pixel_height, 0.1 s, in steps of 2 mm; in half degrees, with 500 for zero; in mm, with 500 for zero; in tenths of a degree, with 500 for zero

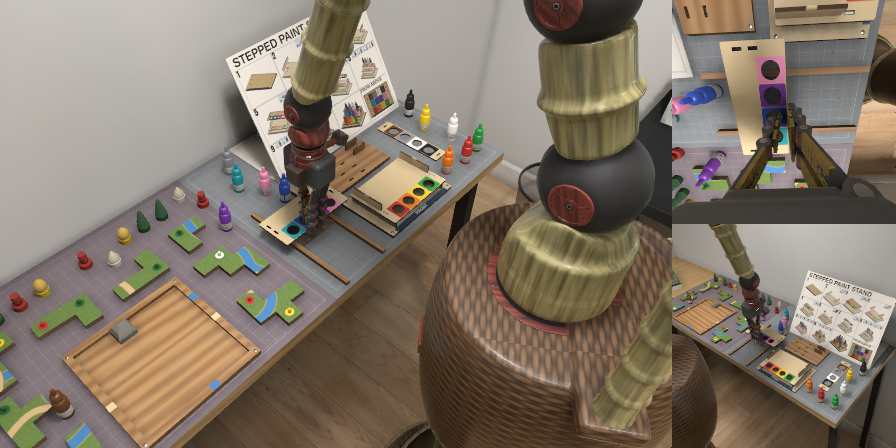R -49 870 852, -1 100 0, 74 1 -67, 10. Base. Camera 1722, 0 72 69, 100 0 0

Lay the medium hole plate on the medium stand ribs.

R326201442500500500490 B500500500
